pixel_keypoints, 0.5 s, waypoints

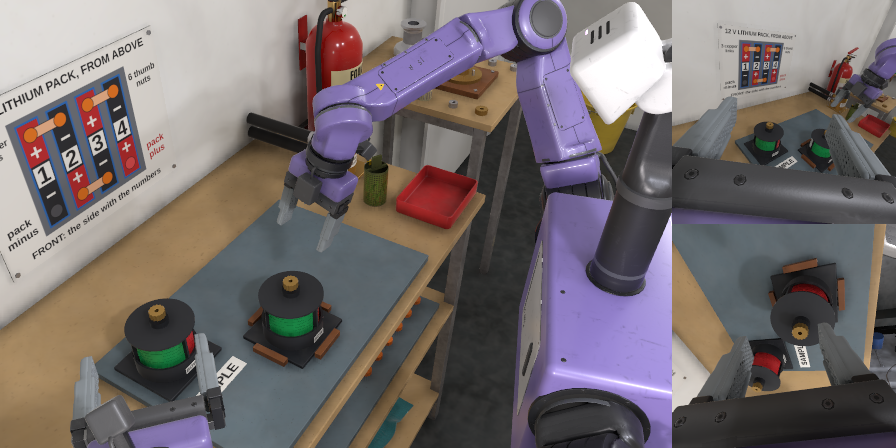R -49 7 1003, -28 75 60, 79 53 -29, 70. L -180 133 605, -28 -55 79, 96 -17 22, 94. Base. Camera 849, 0 -78 -63

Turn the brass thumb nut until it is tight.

R511379500455443487501490505 L318861500371687500250726500 B500500500
